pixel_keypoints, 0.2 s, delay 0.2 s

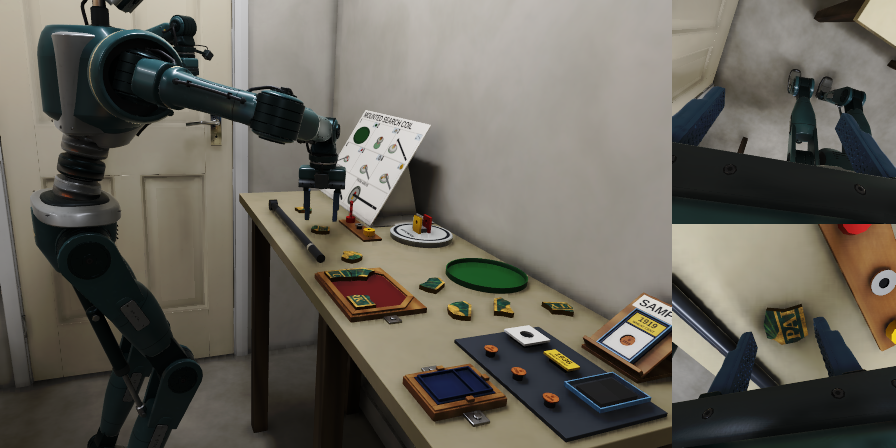R -37 -21 1280, -5 96 29, 100 5 -2, 57. L -460 -384 1591, -4 95 30, 57 27 -78, 110. Base. Camera 392, 5 -96 -29

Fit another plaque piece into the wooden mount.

R485423502468493503499496502 L349252500
